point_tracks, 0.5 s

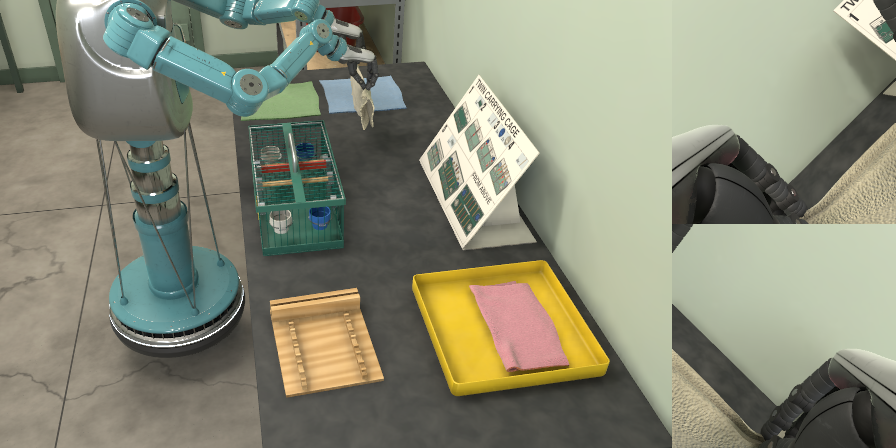R 89 -399 1926, 24 74 62, 95 -32 2, 0, tips 16 37 124, 22 51 126, 4 46 124. L 60 -505 2068, 24 76 61, -96 26 6, 0, tips 16 -35 125, 22 -51 126, 3 -49 126. Base. Camera 1855, -1 -80 -60
0: (357.0, 44.9, 1.851)
1: (362.9, 84.2, 1.926)
2: (369.5, 82.0, 1.926)
3: (0.016, 0.037, 0.124)
4: (0.022, 0.051, 0.126)
5: (0.004, 0.046, 0.124)
10: (345.5, 21.6, 1.995)
11: (351.5, 59.3, 2.068)
12: (357.8, 57.5, 2.067)
13: (0.016, -0.035, 0.125)
14: (0.022, -0.051, 0.126)
15: (0.003, -0.049, 0.126)
base: (0.000, 0.000, 0.000)

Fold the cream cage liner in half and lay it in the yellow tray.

0: (356.9, 45.0, 1.851)
1: (362.9, 84.3, 1.926)
2: (369.5, 82.0, 1.926)
3: (0.020, 0.072, 0.106)
4: (0.018, 0.027, 0.113)
5: (0.005, 0.036, 0.118)
10: (345.4, 21.6, 1.995)
11: (351.5, 59.2, 2.069)
12: (357.8, 57.4, 2.067)
13: (0.020, -0.072, 0.107)
14: (0.018, -0.025, 0.112)
15: (0.006, -0.036, 0.118)
